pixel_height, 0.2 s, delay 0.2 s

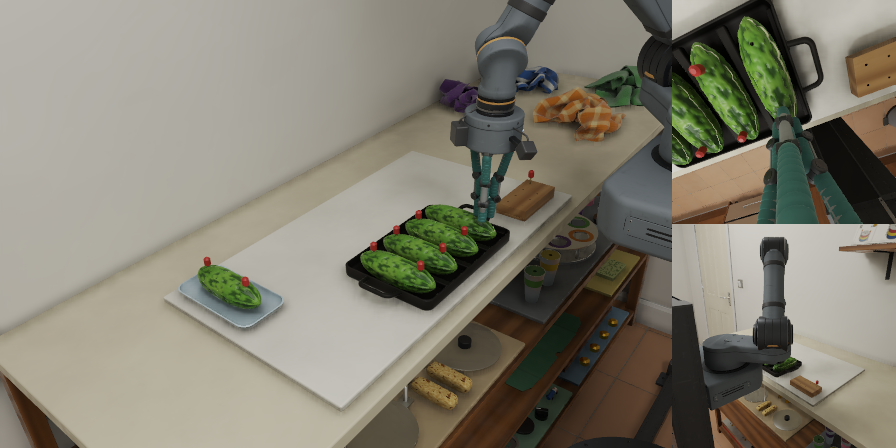R 240 591 1020, -3 100 0, 36 1 93, 11. Base. Camera 671, -3 51 86, 100 6 0

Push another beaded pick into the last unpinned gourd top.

R483211080500500500510 B500500500
